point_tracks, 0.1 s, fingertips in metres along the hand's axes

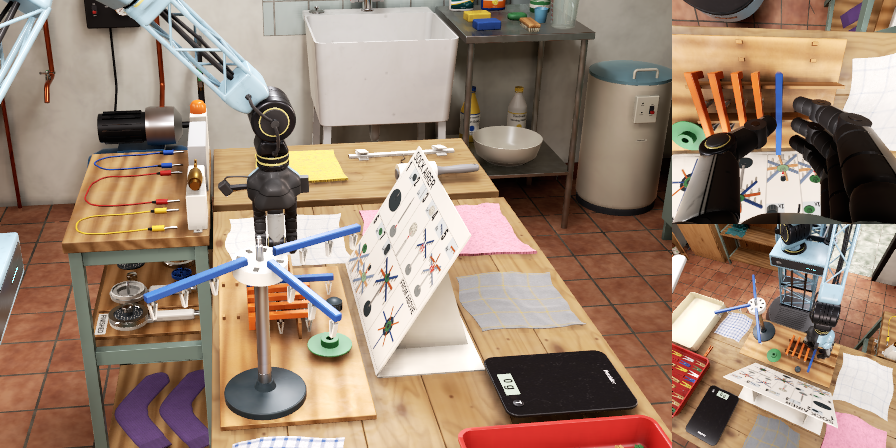R -114 47 1784, 1 88 47, -8 -47 88, 19, tips 0 -22 176, 30 20 178, 0 20 178, -30 20 178. Camera 1714, 0 -91 -42
0: (273.3, 191.7, 1.728)
1: (276.1, 252.5, 1.767)
2: (275.5, 242.6, 1.802)
3 thumb: (0.000, -0.022, 0.176)
4 index: (0.030, 0.020, 0.178)
5 middle: (0.000, 0.020, 0.178)
6 ring: (-0.030, 0.020, 0.178)

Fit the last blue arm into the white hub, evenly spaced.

0: (274.3, 198.3, 1.733)
1: (276.7, 258.9, 1.772)
2: (275.9, 249.0, 1.807)
